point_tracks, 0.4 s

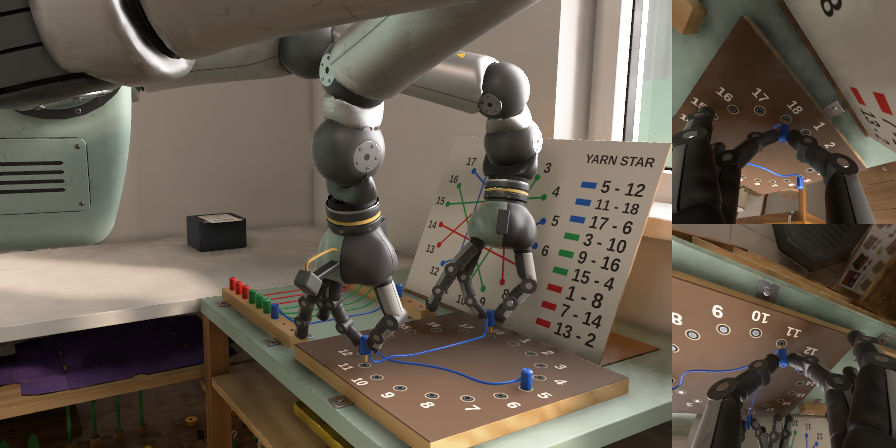R 34 134 733, 9 91 41, -82 -17 55, 7, tips 0 -14 144, 23 78 145, 0 11 146, -23 77 145. L 212 116 834, -14 99 -7, 96 12 -26, 7, tips 0 12 144, 23 -83 143, 0 -12 146, -23 -78 145. Base. Camera 313, 0 -99 -17
0: (355.3, 245.3, 0.684)
1: (372.6, 337.7, 0.726)
2: (353.6, 331.7, 0.740)
3: (0.000, -0.014, 0.144)
4: (0.023, 0.078, 0.145)
5: (0.000, 0.011, 0.146)
6: (-0.023, 0.077, 0.145)
10: (501.6, 221.2, 0.842)
11: (500.9, 309.7, 0.831)
12: (480.6, 306.6, 0.838)
13: (0.000, 0.012, 0.144)
14: (0.023, -0.083, 0.143)
15: (0.000, -0.012, 0.146)
16: (-0.023, -0.078, 0.145)
base: (0.000, 0.000, 0.000)

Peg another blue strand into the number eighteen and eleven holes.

0: (355.3, 252.5, 0.684)
1: (370.0, 343.6, 0.728)
2: (355.9, 339.0, 0.739)
3: (0.000, -0.005, 0.141)
4: (0.023, 0.077, 0.145)
5: (0.000, -0.004, 0.140)
6: (-0.023, 0.078, 0.145)
10: (501.3, 226.9, 0.844)
11: (498.1, 314.9, 0.834)
12: (483.1, 312.6, 0.839)
13: (0.000, 0.003, 0.140)
14: (0.023, -0.083, 0.144)
15: (0.000, 0.002, 0.139)
